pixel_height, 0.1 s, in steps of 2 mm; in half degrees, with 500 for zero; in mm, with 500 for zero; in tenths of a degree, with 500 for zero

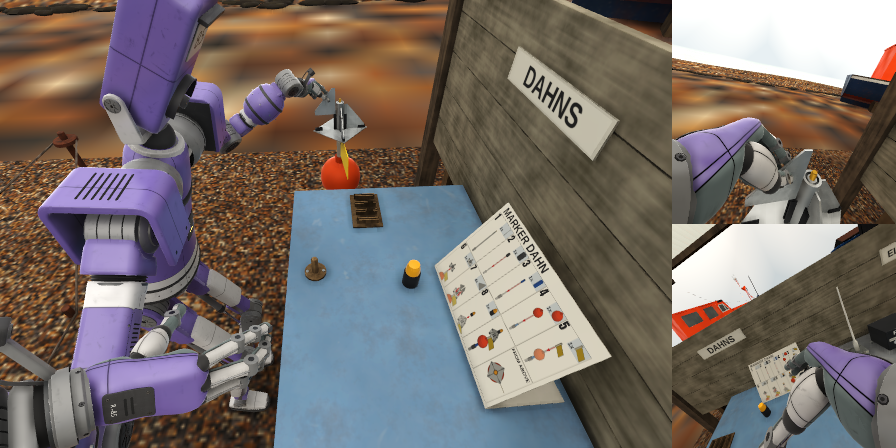R -149 369 199, 24 47 85, 96 0 -27, 96, tips 15 -12 123, 21 106 124, 4 106 125, -13 107 122. L -46 570 1275, 69 70 19, 18 9 -98, 0, tips 15 -41 124, 24 -54 125, 5 -54 125, -10 -43 56. Base. Camera 1658, -1 71 71, 100 2 0

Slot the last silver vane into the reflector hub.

R218322645t500500500i500500500r500500500 L326099541500500500501t501483493i498510496m500509496r500500500 B500500500
